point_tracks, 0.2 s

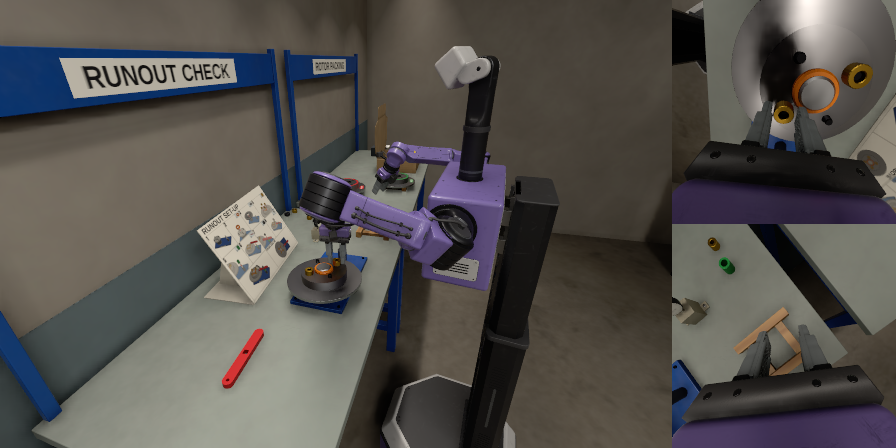R 195 -158 1493, -29 64 71, 73 -33 59, 40. L 2 115 1092, 4 90 44, -97 -6 23, 33. Base. Camera 1551, -4 -90 -43
0: (388.5, 168.5, 1.408)
1: (373.4, 190.2, 1.476)
2: (382.1, 186.6, 1.511)
10: (334.0, 225.1, 1.039)
11: (327.9, 256.7, 1.098)
12: (343.4, 258.1, 1.085)
base: (0.000, 0.000, 0.000)

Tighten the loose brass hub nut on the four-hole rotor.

0: (388.5, 168.4, 1.407)
1: (373.4, 190.1, 1.475)
2: (382.1, 186.5, 1.511)
10: (334.0, 225.2, 1.039)
11: (327.9, 256.8, 1.098)
12: (343.5, 258.1, 1.086)
